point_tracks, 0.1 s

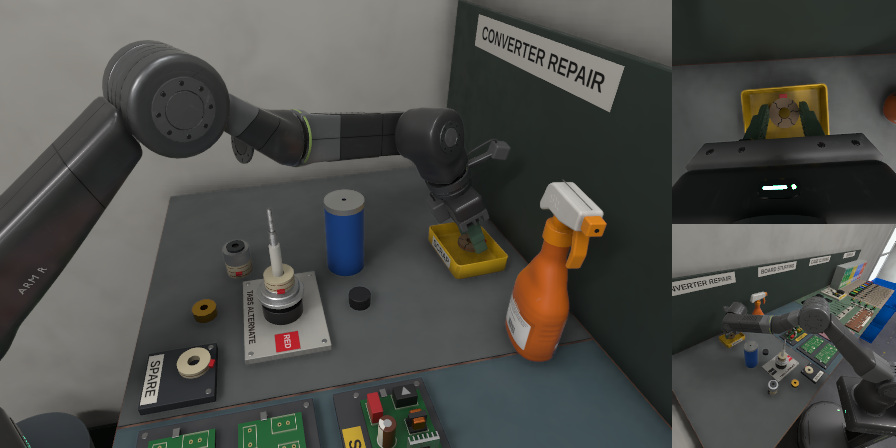R 238 23 779, 45 68 58, 23 54 -81, 43. Base. Camera 1434, -4 -83 -56
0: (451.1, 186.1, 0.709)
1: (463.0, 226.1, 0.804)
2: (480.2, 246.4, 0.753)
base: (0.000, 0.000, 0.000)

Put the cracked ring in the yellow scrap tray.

0: (449.9, 192.8, 0.716)
1: (463.1, 233.2, 0.808)
2: (477.4, 250.4, 0.765)
